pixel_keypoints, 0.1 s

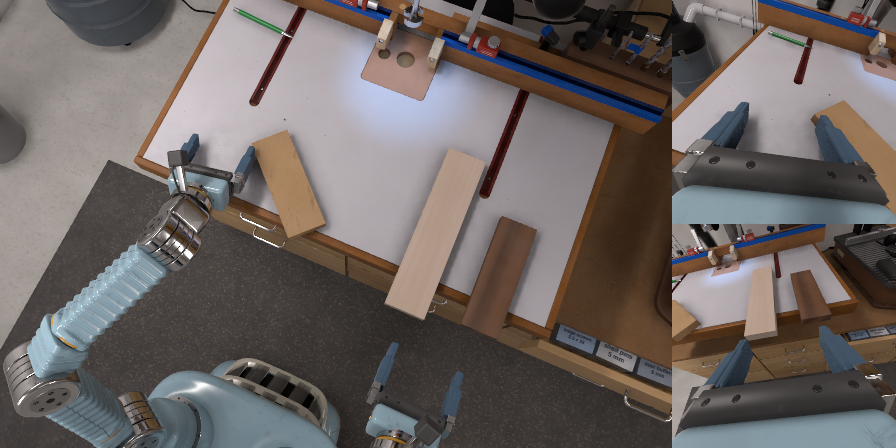R 132 217 845, 37 -67 65, 91 39 -12, 94. L -203 -132 997, 22 -71 67, 97 22 -8, 94. Camera 1952, -2 -25 -97

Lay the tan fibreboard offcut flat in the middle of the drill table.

R563820500 L377443504433387504370366504
